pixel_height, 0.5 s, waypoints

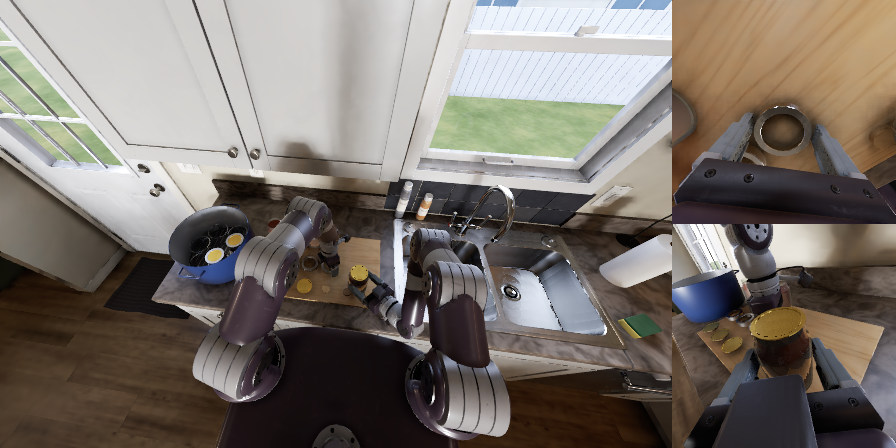R 93 787 353, -59 26 76, 79 0 61, 75. L -27 876 466, 0 100 0, 45 0 -89, 81. Base. Camera 903, 0 78 62, 100 0 0

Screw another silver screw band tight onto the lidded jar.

R360280117501500501489 L329265027501500500466 B500500500
